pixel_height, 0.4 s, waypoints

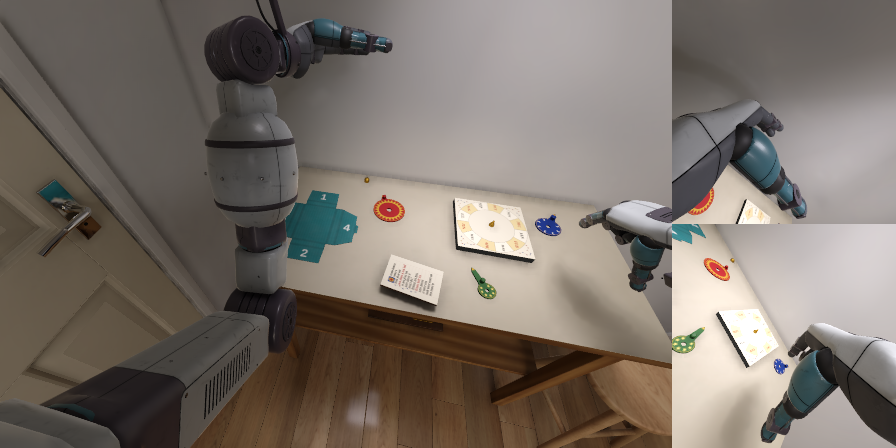R 552 455 329, 31 94 14, -17 -9 98, 85, tips 21 -14 152, 21 129 153, 8 55 93. L 66 167 597, 99 10 14, 16 -22 -96, 119, tips 21 13 152, 30 -130 154, 6 -130 154. Base. Head 11 49. Camera 642, 0 75 66, 100 0 0

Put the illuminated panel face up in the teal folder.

R561237169516524551499t500500500m500499500 L370042475t500500500i500500500m500500500 B500500500
